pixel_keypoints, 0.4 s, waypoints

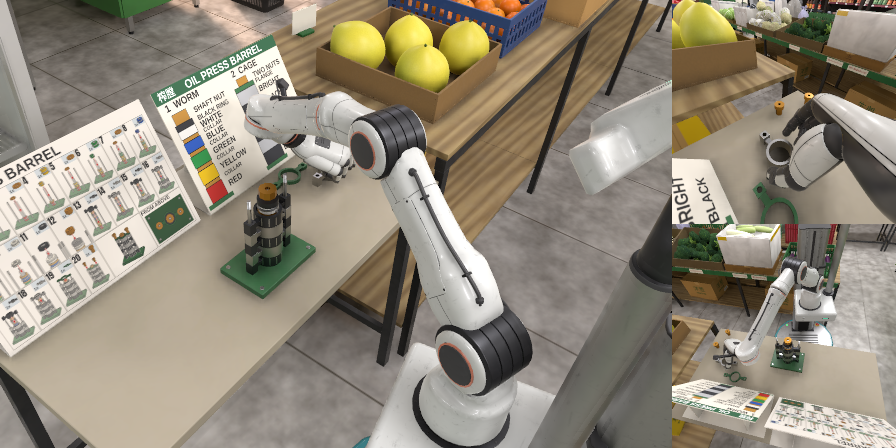R -14 -155 1539, 0 31 95, 99 10 -3, 45, tips 21 20 177, 21 112 178, 9 62 105, -14 57 93, -30 55 85. Base. Camera 959, 6 -74 -67

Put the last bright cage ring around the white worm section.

R493384508483413507504416507t500499500i500500500m499500500r500500499l500500498 B500500500
